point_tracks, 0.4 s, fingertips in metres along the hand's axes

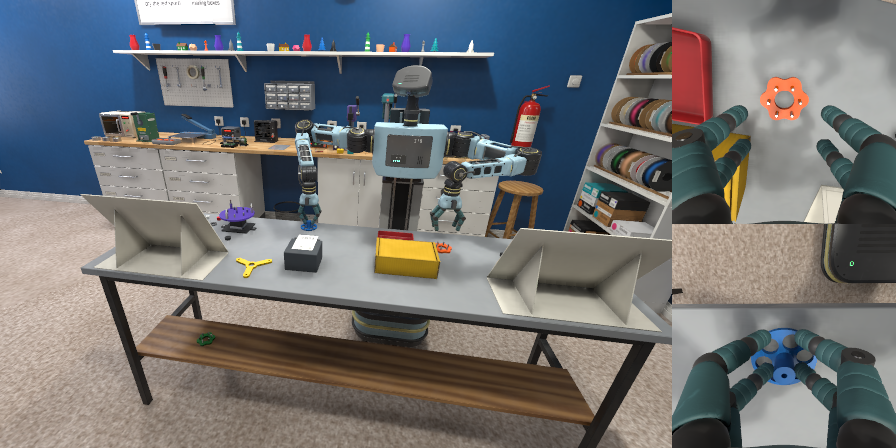R -122 -20 1492, -1 91 42, 99 8 -14, 21, tips 19 -19 131, 19 18 131, -19 18 131, -19 -17 131. L 436 7 1276, -1 91 42, 100 0 3, 66, tips 19 41 131, 19 -41 131, -19 -42 131, -19 42 131. Base. Camera 637, 2 -91 -42
0: (308.2, 194.4, 1.441)
1: (304.6, 218.4, 1.495)
2: (313.1, 219.1, 1.489)
3 thumb: (0.019, -0.019, 0.131)
4 index: (0.019, 0.018, 0.131)
5 middle: (-0.019, 0.018, 0.131)
6 ring: (-0.019, -0.017, 0.131)
10: (449.8, 196.4, 1.225)
11: (455.4, 224.8, 1.277)
12: (434.0, 224.8, 1.274)
13 thumb: (0.019, 0.041, 0.131)
14 index: (0.019, -0.041, 0.131)
15 middle: (-0.019, -0.042, 0.131)
16 ring: (-0.019, 0.042, 0.131)
base: (0.000, 0.000, 0.000)

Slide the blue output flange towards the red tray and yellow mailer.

0: (308.3, 195.0, 1.443)
1: (306.3, 219.1, 1.495)
2: (311.4, 219.5, 1.492)
3 thumb: (0.019, -0.011, 0.128)
4 index: (0.019, 0.006, 0.127)
5 middle: (-0.019, 0.008, 0.127)
6 ring: (-0.019, -0.007, 0.127)
10: (449.9, 196.4, 1.225)
11: (455.6, 224.7, 1.277)
12: (434.0, 224.7, 1.274)
14 index: (0.019, -0.042, 0.131)
